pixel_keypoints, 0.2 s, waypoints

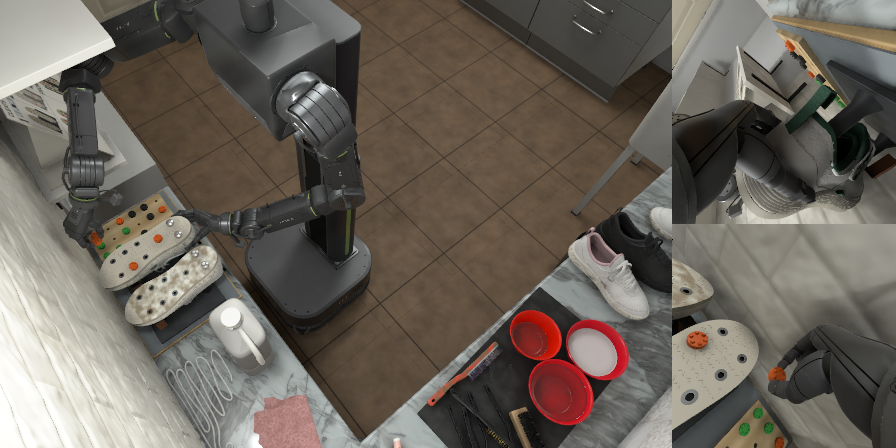R -601 40 1187, 3 46 89, -55 75 -36, 7, tips 12 26 105, 13 54 105, 5 37 53, -8 35 48, -18 34 43. L -429 29 1297, -78 50 -37, 62 68 -38, 66, tips 13 8 104, 18 -68 106, 4 -72 106, -10 -74 103, -23 -70 92. Base. Camera 1271, 0 -49 -87

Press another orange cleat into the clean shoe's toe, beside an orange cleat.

R244522481271547482267557484t501512496i501489497m500500500r500500500l500500500 L382482500349528502337501498t498466502i500519497m500513498r501504500l500502500 B500500500
